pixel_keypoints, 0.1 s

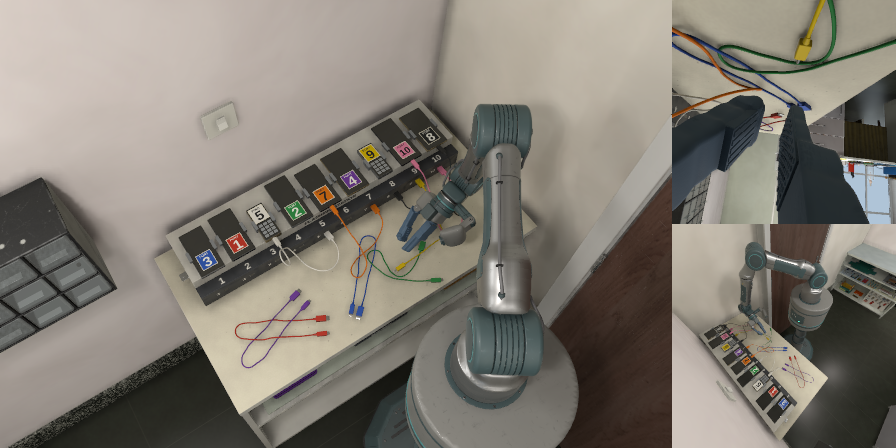R 191 58 1687, -61 72 33, 51 68 -53, 17. Base. Camera 2403, -3 -48 -88

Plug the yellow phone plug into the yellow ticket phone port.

R599486509565528506573541506 B500500500
